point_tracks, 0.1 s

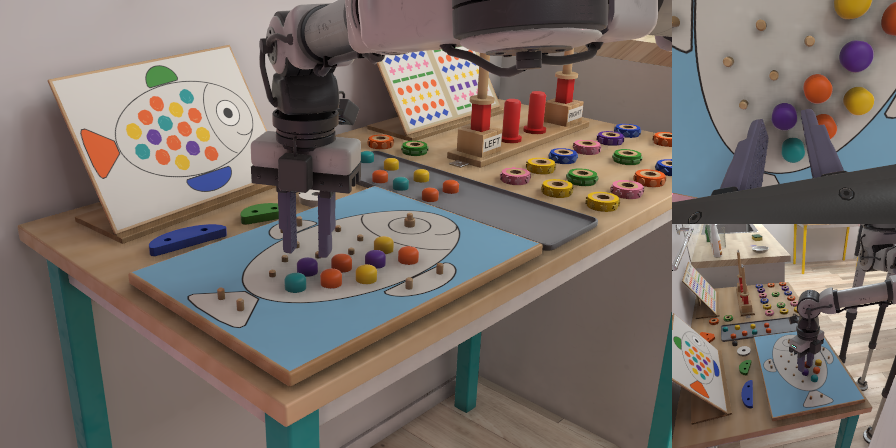R -32 21 906, 0 92 39, 96 11 -27, 31. Base. Camera 1200, -1 -92 -40
0: (304.8, 139.5, 0.859)
1: (285.3, 239.0, 0.913)
2: (328.0, 244.4, 0.899)
base: (0.000, 0.000, 0.000)

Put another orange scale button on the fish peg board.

0: (319.9, 117.9, 0.874)
1: (300.3, 216.5, 0.929)
2: (341.7, 222.4, 0.913)
